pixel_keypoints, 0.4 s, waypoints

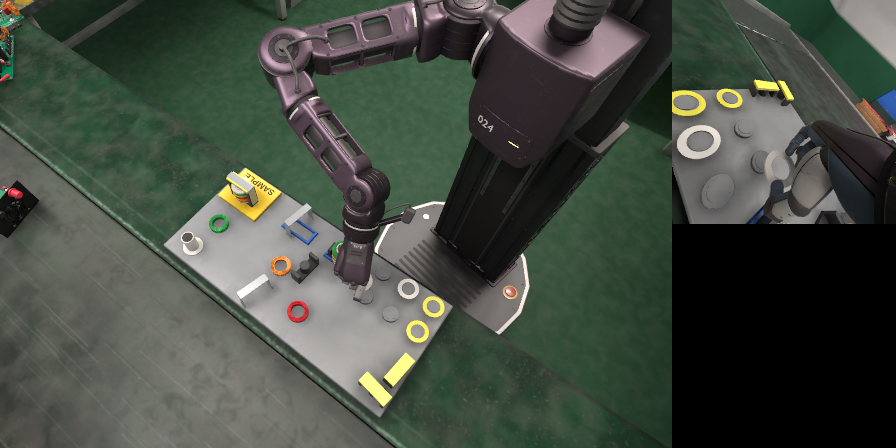R 47 108 858, 3 44 90, -22 88 -42, 22, tips 13 15 91, 14 62 92, 5 38 54, -8 34 49, -18 34 45. Base. Camera 1617, 0 -48 -87

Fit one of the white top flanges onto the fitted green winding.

R499505504510526502503545514t500503499i501495499m500499501r500501499l500500499 B500500500
